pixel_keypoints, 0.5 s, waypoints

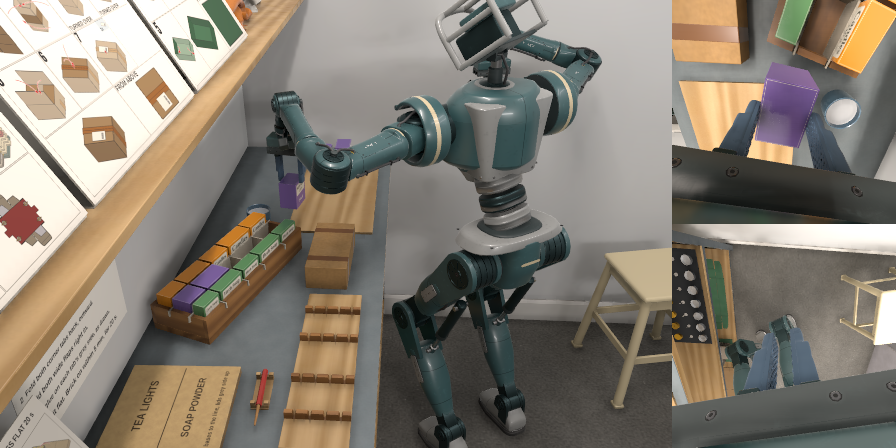R 508 -427 2123, 3 86 50, 98 -13 15, 15. L -122 -129 1755, 3 87 50, -96 -12 27, 49. Base. Camera 943, -3 -87 -49

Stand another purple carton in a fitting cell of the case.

R654253500 L408407411401470415422475412 B500500500
